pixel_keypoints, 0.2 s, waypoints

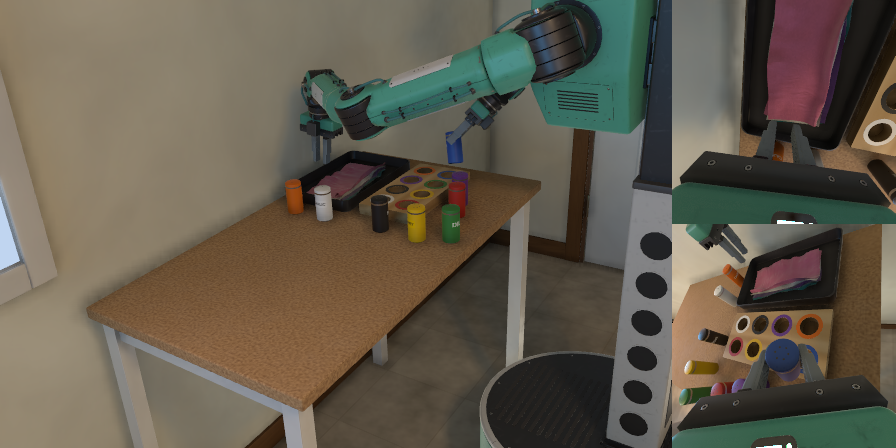R 319 -231 1934, -68 69 25, 26 -10 96, 41. L -39 -181 1938, 1 88 47, 81 27 -52, 22. Base. Camera 779, -8 -90 -43

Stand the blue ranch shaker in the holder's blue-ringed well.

R644328499611376504610371499 L485337499491402500479397500 B500499500
